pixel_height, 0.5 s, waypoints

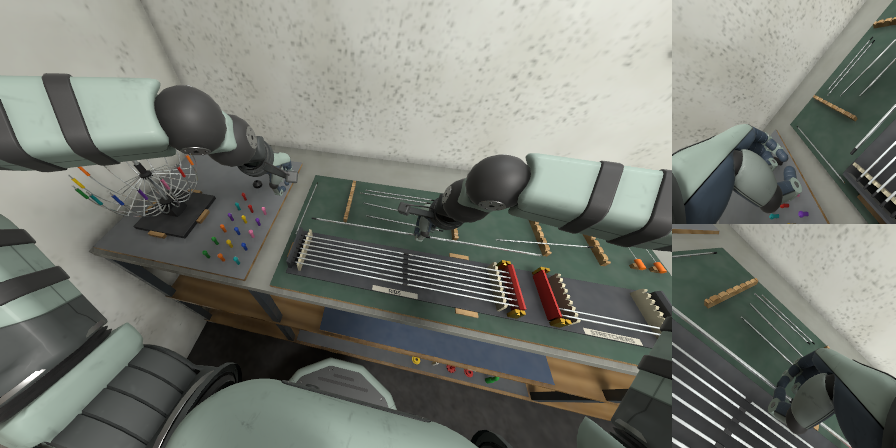R 196 446 312, -17 97 -17, 31 21 93, 0, tips 15 33 90, 16 44 92, 5 36 59, -9 34 52. L -117 354 380, 0 100 0, -21 0 -98, 2, tips 14 -29 91, 15 -51 92, 5 -37 62, -8 -34 55. Base. Head 12 52. Camera 558, 0 79 62, 100 0 0

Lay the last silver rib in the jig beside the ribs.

R403234111499500501500t500502499i500498499m500500500r500500500 L284187204500501500501t500500500i500500500m500500500r500500500 B500499500
